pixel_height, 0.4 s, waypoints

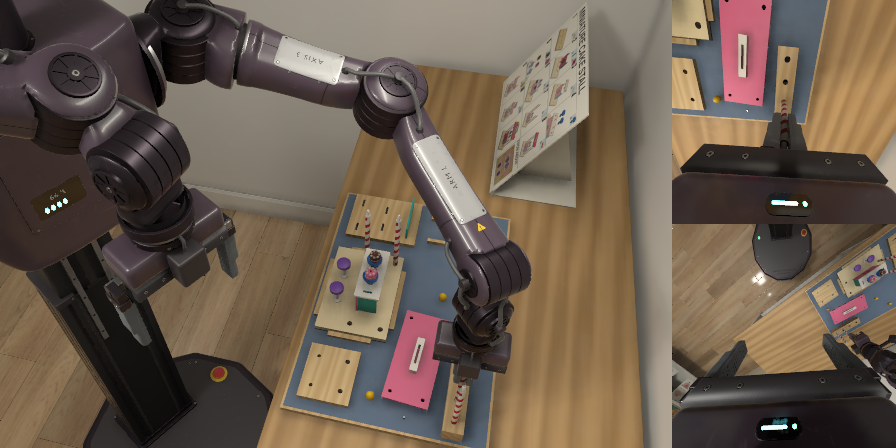R -176 594 402, 0 100 0, 70 0 72, 110. L 189 982 504, 0 100 0, 97 0 -24, 9. Base. Camera 1114, -2 76 65, 100 2 0

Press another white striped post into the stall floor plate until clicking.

R185297520 L461362166500500500491 B500500500
